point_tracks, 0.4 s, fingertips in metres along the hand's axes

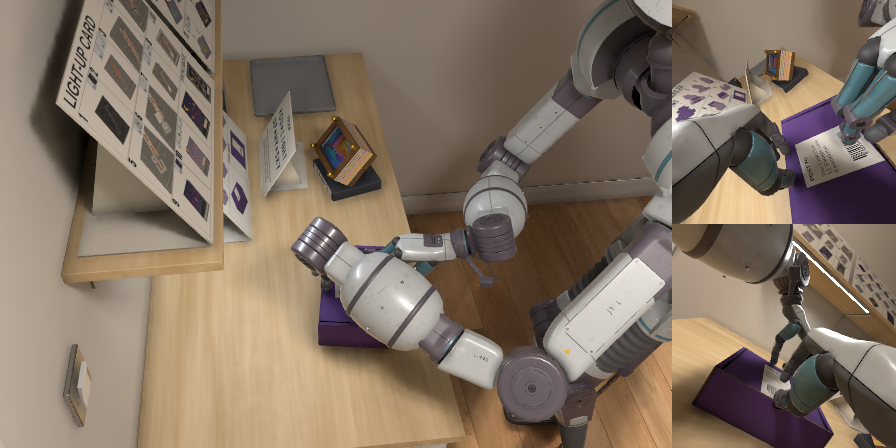R 107 118 1525, -58 56 59, -81 -43 -39, 6, tips 22 40 153, 24 77 155, 9 54 92. L -26 115 1534, 0 71 70, 14 70 -70, 26, tips 21 -35 153, 30 -81 154, 5 -81 155. Base. Camera 2063, 1 -71 -71
0: (419.8, 247.2, 1.454)
1: (388.5, 279.4, 1.530)
2: (379.4, 274.7, 1.520)
3 thumb: (0.022, 0.040, 0.153)
4 index: (0.024, 0.077, 0.155)
5 middle: (0.009, 0.054, 0.092)
10: (322.5, 237.2, 1.450)
11: (324.5, 283.0, 1.518)
12: (321.8, 267.5, 1.550)
13 thumb: (0.021, -0.035, 0.153)
14 index: (0.030, -0.081, 0.154)
15 middle: (0.005, -0.081, 0.155)
base: (0.000, 0.000, 0.000)

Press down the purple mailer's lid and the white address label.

0: (416.8, 248.3, 1.456)
1: (385.8, 280.4, 1.531)
2: (376.7, 275.7, 1.521)
3 thumb: (0.022, 0.039, 0.153)
4 index: (0.024, 0.076, 0.155)
10: (322.8, 239.3, 1.457)
11: (324.9, 286.0, 1.522)
12: (322.0, 269.2, 1.558)
13 thumb: (0.021, -0.034, 0.154)
14 index: (0.031, -0.088, 0.156)
15 middle: (0.005, -0.082, 0.154)
